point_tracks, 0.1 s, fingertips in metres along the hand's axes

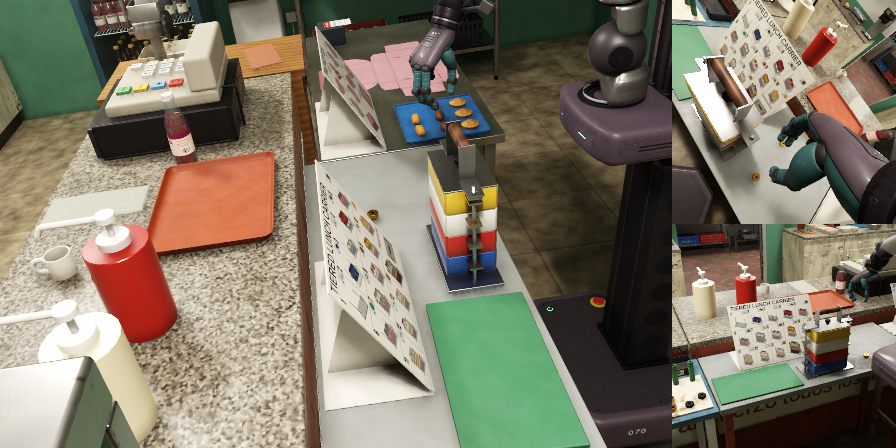R 223 -276 1329, 28 76 58, -81 51 -28, 40, tips 15 19 124, 24 74 125, 7 74 125, -10 40 66, -21 39 59. Base. Camera 872, -13 -82 -56
0: (428.7, 41.4, 1.259)
1: (450.2, 87.5, 1.338)
2: (428.6, 100.2, 1.321)
3 thumb: (0.015, 0.019, 0.124)
4 index: (0.024, 0.074, 0.125)
5 middle: (0.007, 0.074, 0.125)
6 ring: (-0.010, 0.040, 0.066)
7 little: (-0.021, 0.039, 0.059)
base: (0.000, 0.000, 0.000)

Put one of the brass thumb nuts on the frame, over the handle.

0: (430.2, 61.4, 1.328)
1: (445.2, 106.1, 1.410)
2: (426.5, 117.3, 1.385)
4 index: (0.024, 0.075, 0.125)
